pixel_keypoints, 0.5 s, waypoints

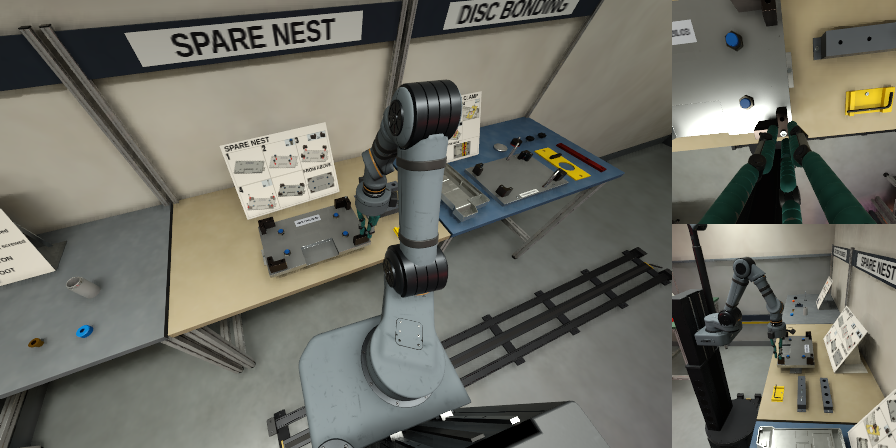R 109 26 844, 1 62 79, 54 -67 52, 19. Base. Head -17 52. Camera 783, 0 -62 -78

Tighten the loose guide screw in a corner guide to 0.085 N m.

R533475500533515500526504500 B500500500
